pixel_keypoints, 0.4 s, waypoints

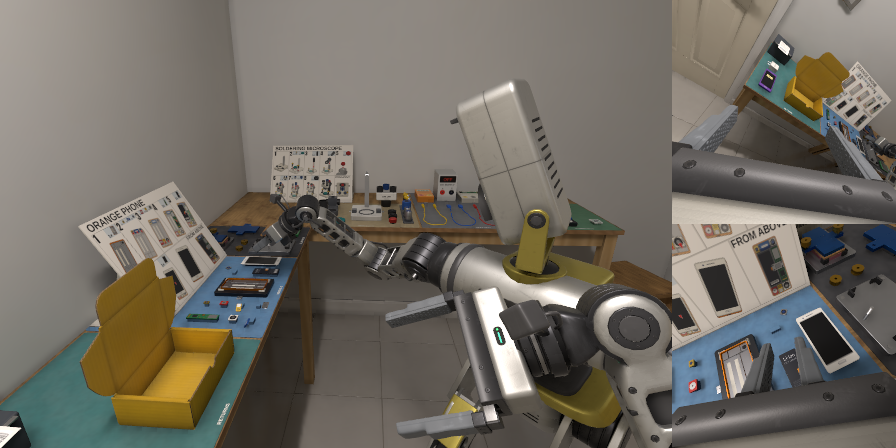R -227 65 1130, -71 51 48, 36 -32 88, 27. L 74 157 408, -88 34 35, 0 -71 70, 110. Camera 1322, -2 -94 -34

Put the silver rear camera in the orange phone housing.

R408525524387548553400541543 L680676500
